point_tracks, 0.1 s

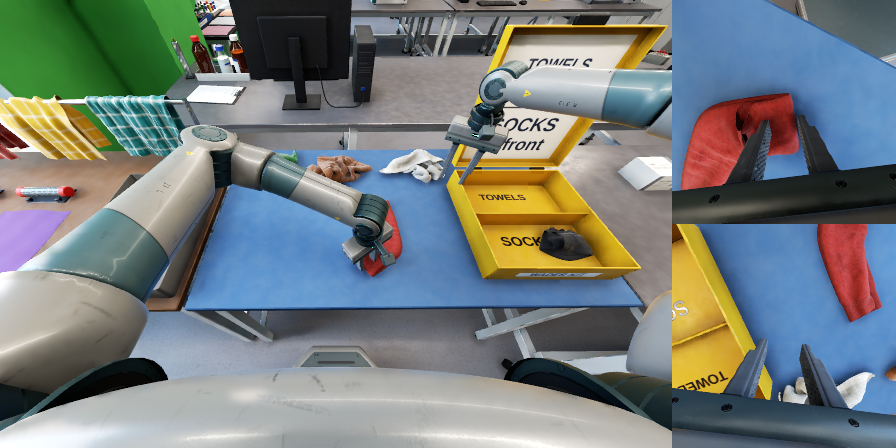R 356 -146 684, 1 58 81, -87 -41 29, 46. L 95 116 689, 10 52 85, -82 53 -23, 38. Base. Head 0 54. Camera 654, 0 -58 -82
0: (470.7, 140.5, 0.586)
1: (462.7, 178.9, 0.674)
2: (440.6, 171.4, 0.693)
10: (366.6, 243.3, 0.587)
11: (358.3, 266.1, 0.682)
12: (373.2, 255.3, 0.696)
base: (0.000, 0.000, 0.000)
head: (0.000, 0.949)

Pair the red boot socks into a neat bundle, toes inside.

0: (470.8, 140.5, 0.586)
1: (462.8, 178.9, 0.674)
2: (440.7, 171.4, 0.693)
10: (366.5, 243.7, 0.589)
11: (358.2, 266.4, 0.684)
12: (373.0, 255.6, 0.697)
